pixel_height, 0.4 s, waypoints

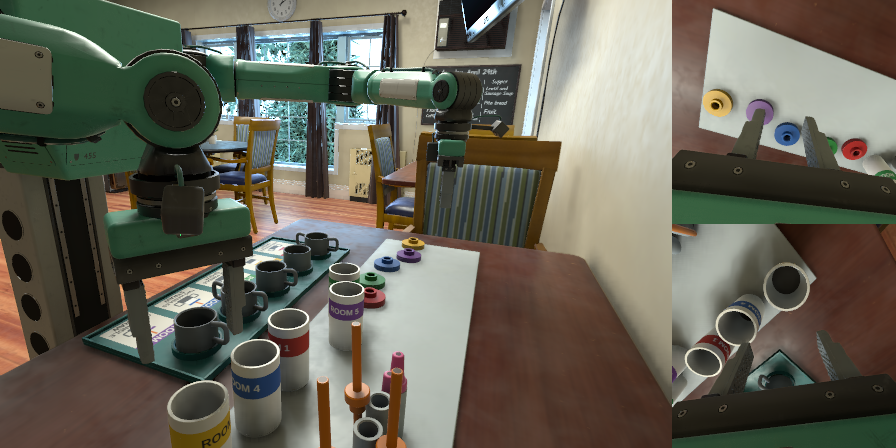R -132 204 316, 0 100 1, -82 1 -57, 71. L 228 167 760, 0 100 0, -23 0 -97, 42. Base. Camera 326, 1 28 96, 100 -2 0

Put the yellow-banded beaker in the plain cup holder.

R195371116500522500500 L444198159500500500500 B500499500
